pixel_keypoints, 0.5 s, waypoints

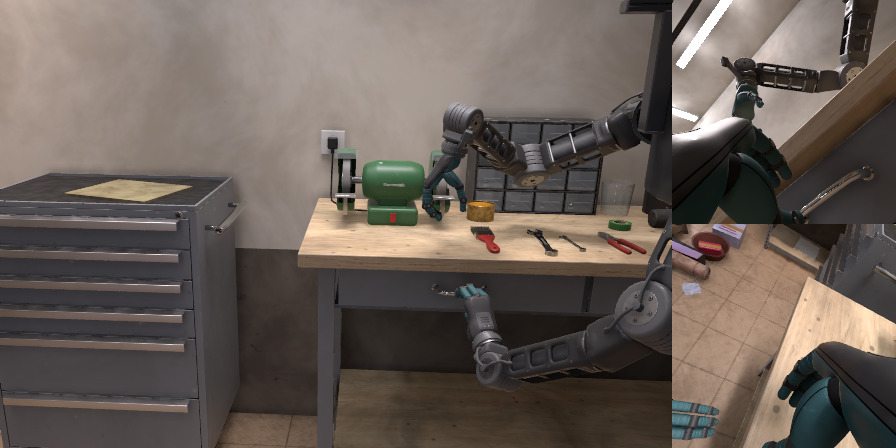R 279 -31 1395, 37 92 11, -90 33 28, 46, tips 15 16 124, 21 77 125, 4 77 125, -12 78 122. L 320 196 1376, -17 -3 98, 2 100 4, 33, tips 15 -23 124, 21 -71 125, 4 -71 125, -12 -72 122. Base. Camera 600, 1 -97 -26

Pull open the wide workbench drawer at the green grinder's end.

R596412499628473499599488500t500500500i500500500r500500500 L654635499633639499632602499t500500500i500500500m500500500 B497499502
